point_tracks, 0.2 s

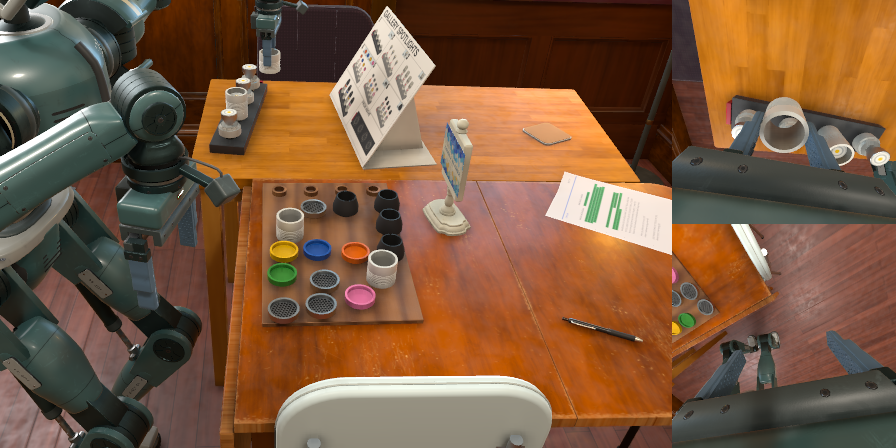R -198 50 807, -4 81 58, -20 56 -80, 110. L -177 -443 1795, -5 81 58, -8 58 -81, 54. Base. Camera 838, 5 -81 -58
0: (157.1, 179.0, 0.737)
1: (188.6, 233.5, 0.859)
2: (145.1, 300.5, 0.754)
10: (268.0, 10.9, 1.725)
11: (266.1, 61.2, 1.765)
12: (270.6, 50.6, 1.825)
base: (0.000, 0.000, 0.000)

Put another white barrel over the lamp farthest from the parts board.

0: (157.1, 179.0, 0.737)
1: (188.6, 233.6, 0.859)
2: (145.1, 300.5, 0.754)
10: (264.5, 3.8, 1.763)
11: (264.9, 52.6, 1.808)
12: (265.1, 43.4, 1.859)
